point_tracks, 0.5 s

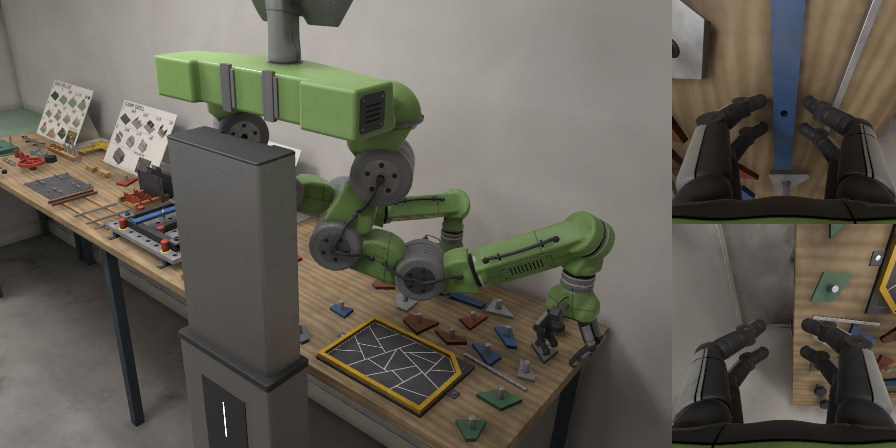R 454 252 1184, 0 91 41, -74 -27 61, 38, tips 19 -27 146, 18 27 146, -18 27 146, -18 -27 146. L 311 180 1671, -1 91 40, 60 -32 73, 38, tips 18 28 146, 18 -27 146, -18 -27 146, -18 27 146. Base. Camera 873, 0 -91 -41
0: (572.9, 297.9, 1.135)
1: (577.4, 355.9, 1.166)
2: (548.9, 344.1, 1.201)
3: (0.019, -0.027, 0.146)
4: (0.018, 0.027, 0.146)
5: (-0.018, 0.027, 0.146)
6: (-0.018, -0.027, 0.146)
10: (449.4, 248.6, 1.623)
11: (450.5, 282.9, 1.693)
12: (440.8, 291.1, 1.650)
13: (0.018, 0.028, 0.146)
14: (0.018, -0.027, 0.146)
15: (-0.018, -0.027, 0.146)
16: (-0.018, 0.027, 0.146)
base: (0.000, 0.000, 0.000)

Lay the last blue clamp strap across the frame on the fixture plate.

0: (573.1, 298.0, 1.134)
1: (577.6, 356.0, 1.166)
2: (548.9, 344.1, 1.201)
10: (449.3, 251.2, 1.626)
11: (450.0, 285.7, 1.693)
12: (441.3, 293.2, 1.655)
13: (0.018, 0.022, 0.146)
14: (0.018, -0.022, 0.146)
15: (-0.018, -0.022, 0.147)
16: (-0.018, 0.022, 0.146)
